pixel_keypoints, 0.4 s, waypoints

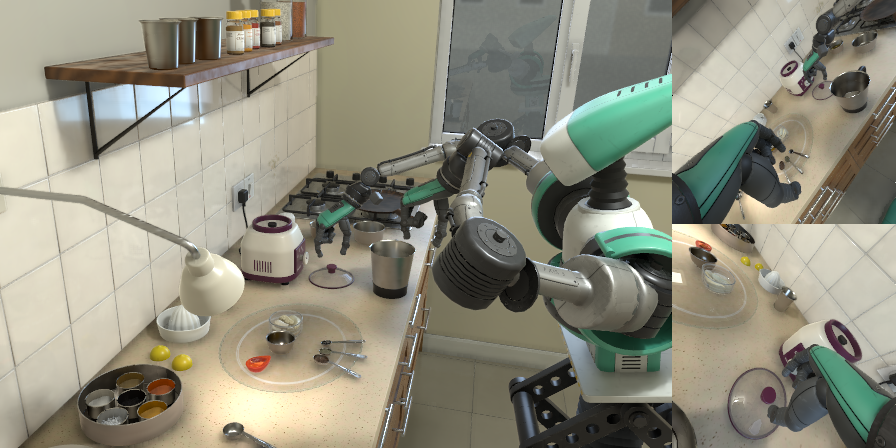R -12 73 1603, -2 94 35, -95 9 -29, 30, tips 15 16 125, 15 78 125, 6 43 74, -10 40 66, -21 39 60. L 170 25 1201, -3 94 35, 82 22 -53, 32, tips 15 -15 125, 15 -79 126, 6 -43 74, -10 -40 66, -21 -39 60. Camera 1558, 2 -93 -36

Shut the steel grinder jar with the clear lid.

R495501511505561511484565510t500500500i500500500m500500500r501500500l500500500 L589431500594521501574514499t500500500m500500500r500500500l500500499
